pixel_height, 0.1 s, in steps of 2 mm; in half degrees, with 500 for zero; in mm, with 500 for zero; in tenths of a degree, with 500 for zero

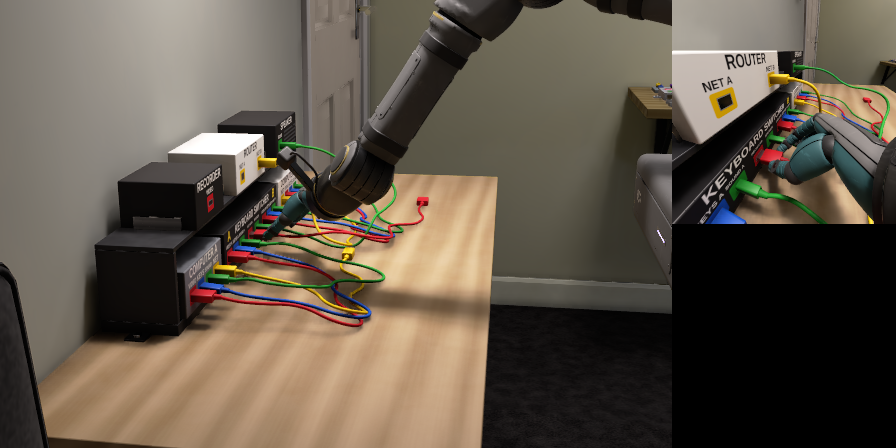R -94 364 1238, -72 67 17, 20 -3 98, 5, tips 12 28 104, 13 53 105, 6 38 53. Base. Camera 1165, 0 28 96, 100 1 0

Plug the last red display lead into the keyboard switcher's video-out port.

R266231400500500500495t506531485i506469483m500500500 B500500500
